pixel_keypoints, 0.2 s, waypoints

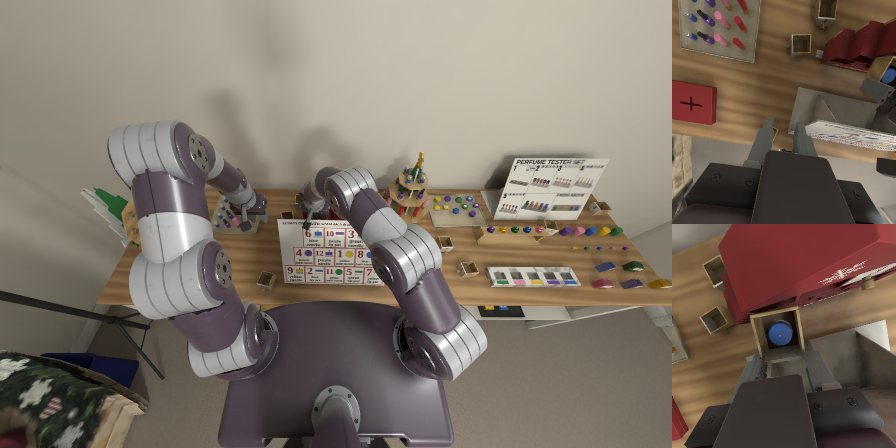R -69 -36 913, 3 29 96, 99 11 -7, 52. L -267 -22 779, 1 39 92, 100 -1 -1, 30. Base. Head 0 57. Camera 939, 0 -54 -84

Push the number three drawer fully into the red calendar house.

R480466505475484501490486504 L410464501430489500416489500 B500499500 E502500
